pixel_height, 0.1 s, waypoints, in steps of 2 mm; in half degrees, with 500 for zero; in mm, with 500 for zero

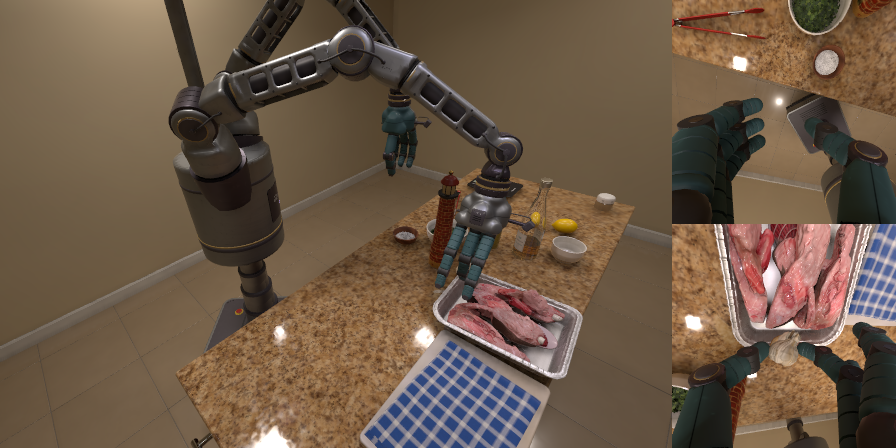R 350 642 734, -14 98 -15, -60 -20 -78, 46, tips 0 -39 231, 37 125 232, 0 35 234, -37 126 232. L 213 511 1231, 0 100 1, -50 0 -87, 70, tips 0 51 232, 37 -47 234, 0 -47 234, -37 -47 234. Camera 1679, -3 53 84, 100 6 0

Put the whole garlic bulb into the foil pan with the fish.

R463273515496507502485t500507498i500500500m500489497r500500500 L396163584500500500501t500500500i500500500m500500500r500500500
